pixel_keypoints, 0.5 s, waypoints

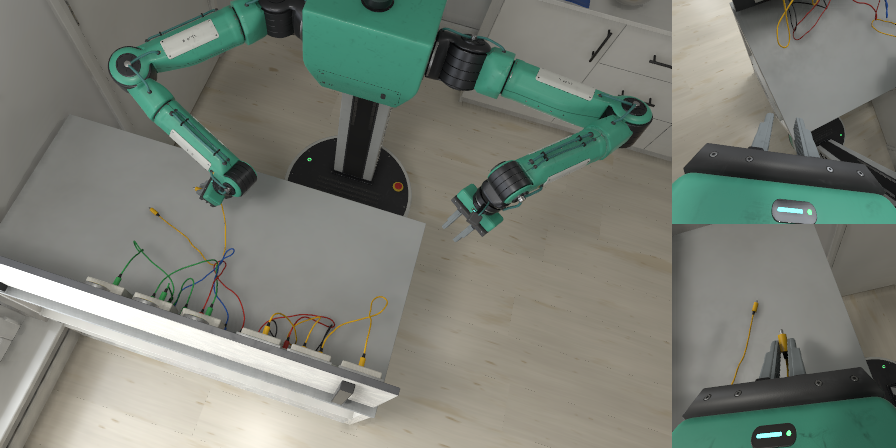R -382 -99 1475, -65 8 76, 34 -86 38, 12. L 286 16 1255, -40 51 76, -61 -77 19, 31. Base. Camera 1468, 6 -39 -92

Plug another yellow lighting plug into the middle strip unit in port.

R450410449422439445422430442 L646469500 B500500500
